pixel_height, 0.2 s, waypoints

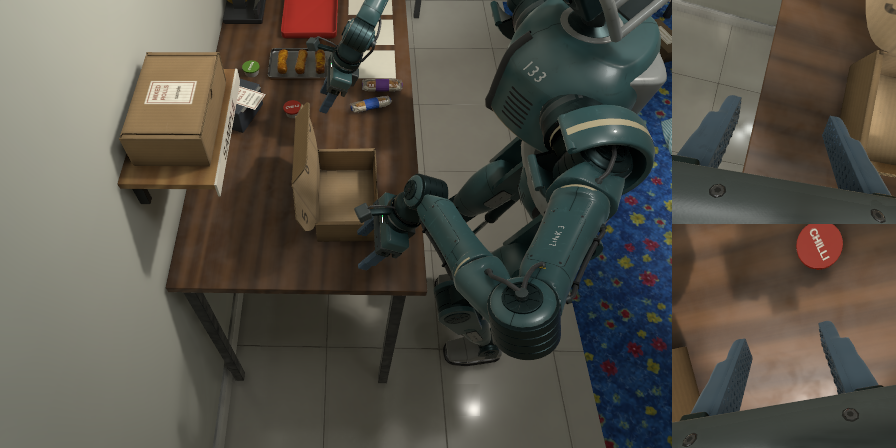R -44 974 999, -39 92 0, 2 1 100, 56. L 43 934 539, -48 88 0, 0 0 100, 68. Base. Camera 1078, -1 84 54, 100 2 0

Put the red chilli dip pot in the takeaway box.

R312092088500500486512 L365250146500500499500 B500500500
